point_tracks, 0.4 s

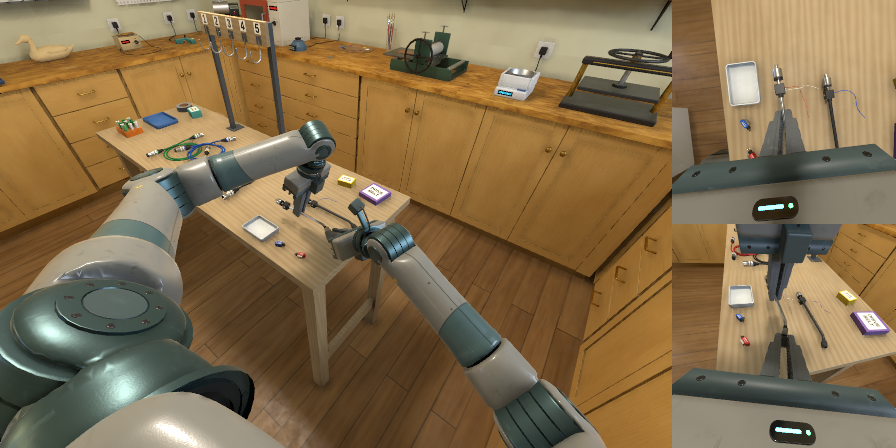R -8 27 793, -43 -5 90, 86 -34 39, 11. L -109 -40 868, -25 57 78, 61 -53 58, 6. Camera 1422, 0 -74 -67
0: (353.8, 237.7, 0.685)
1: (326.9, 235.3, 0.787)
2: (336.9, 231.2, 0.799)
10: (305.0, 181.8, 0.774)
11: (300.9, 207.2, 0.876)
12: (294.9, 211.7, 0.861)

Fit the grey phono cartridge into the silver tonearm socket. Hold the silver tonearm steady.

0: (351.1, 235.6, 0.693)
1: (326.4, 232.4, 0.796)
2: (332.8, 229.8, 0.804)
10: (305.2, 181.4, 0.773)
11: (301.0, 208.0, 0.872)
12: (296.2, 211.3, 0.861)
